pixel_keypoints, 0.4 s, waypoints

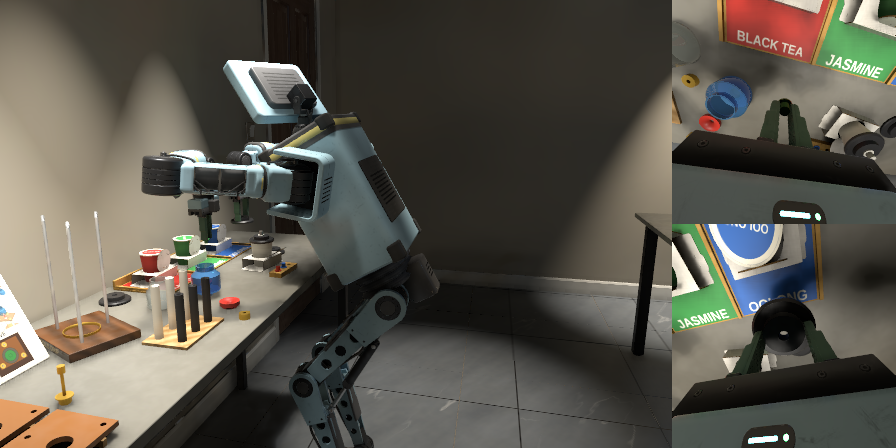R -354 -29 1981, 1 98 22, 28 -21 94, 55. L -404 35 1638, 2 98 22, 28 -21 94, 13. Base. Camera 533, -1 -98 -21

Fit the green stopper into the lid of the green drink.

R372440459369492462378487458 L329447498334503496330505501 B500500500
